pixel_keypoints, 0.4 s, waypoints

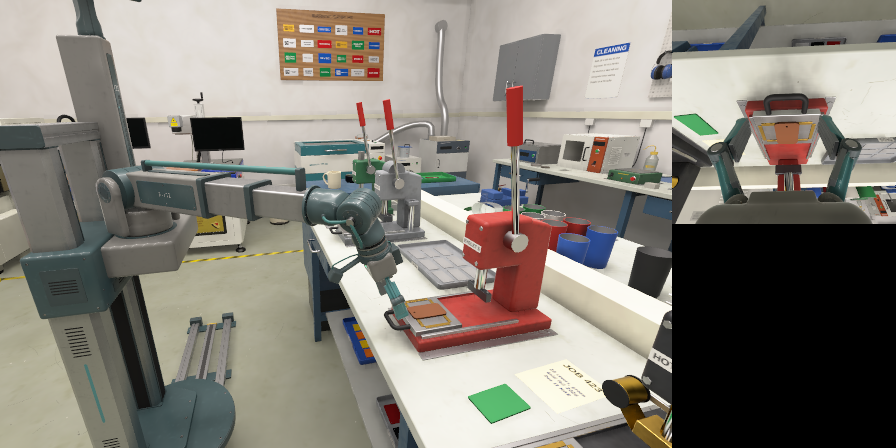R 123 170 709, 34 86 38, -23 -32 92, 84. Camera 478, -1 -95 -33

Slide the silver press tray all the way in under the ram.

R544571529
